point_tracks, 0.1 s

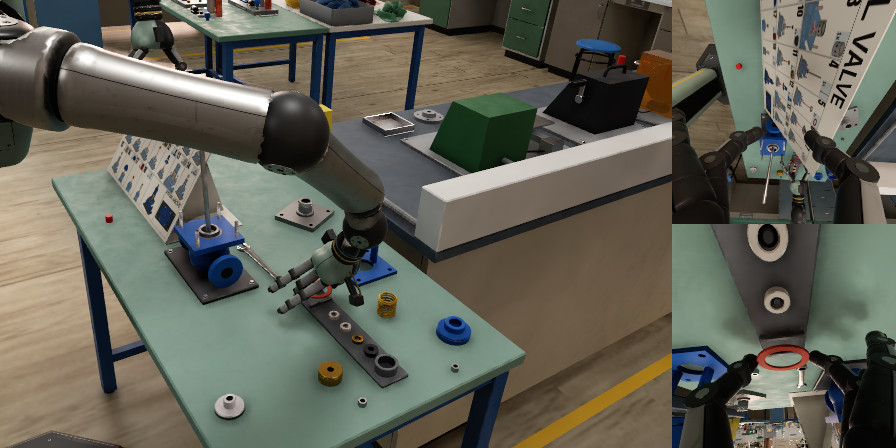R -35 126 1249, -36 52 77, -83 20 -52, 58, tips 0 -39 145, 23 92 137, 0 37 146, -23 92 137. L -394 -304 1413, 8 95 31, 83 -23 51, 47, tips 0 33 145, 23 -103 129, 0 -32 147, -23 -103 129. Base. Camera 778, 7 -86 -50
0: (339.5, 257.5, 1.157)
1: (333.6, 281.6, 1.270)
2: (300.4, 291.5, 1.229)
3: (0.000, -0.039, 0.145)
4: (0.023, 0.092, 0.137)
5: (0.000, 0.037, 0.146)
6: (-0.023, 0.092, 0.137)
10: (150.5, 31.8, 1.376)
11: (173.8, 85.7, 1.430)
12: (144.8, 89.4, 1.396)
13: (0.000, 0.033, 0.145)
14: (0.023, -0.103, 0.129)
15: (0.000, -0.032, 0.147)
16: (-0.023, -0.103, 0.129)
base: (0.000, 0.000, 0.000)

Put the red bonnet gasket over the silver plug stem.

0: (340.3, 254.3, 1.153)
1: (331.2, 279.7, 1.262)
2: (304.1, 287.6, 1.229)
3: (0.000, -0.035, 0.145)
5: (0.000, 0.032, 0.146)
6: (-0.023, 0.092, 0.138)
10: (150.5, 31.8, 1.376)
11: (174.0, 85.7, 1.431)
12: (144.7, 89.4, 1.396)
14: (0.023, -0.102, 0.129)
15: (0.000, -0.032, 0.146)
16: (-0.023, -0.102, 0.129)
